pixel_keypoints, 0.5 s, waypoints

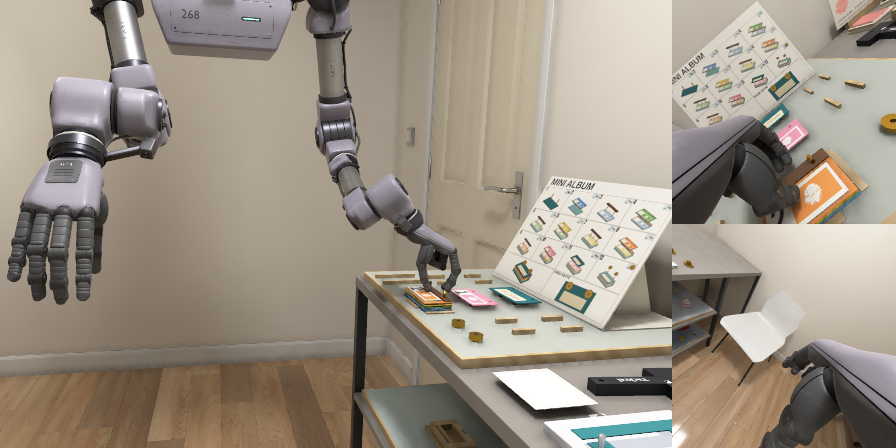R -292 60 618, -3 99 15, 23 15 -96, 96, tips 15 -12 123, 26 105 124, 5 106 125, -16 106 122, -40 102 103. L 218 132 1141, 2 99 16, -99 4 -14, 25, tips 15 -25 124, 22 -66 125, 5 -65 126, -12 -42 57, -28 -39 52. Base. Camera 1154, 3 -99 -15

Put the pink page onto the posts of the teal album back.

R245422500 L609494501594577500623574503t500511501i501488500m500486500r500502508l500502506 B500500500
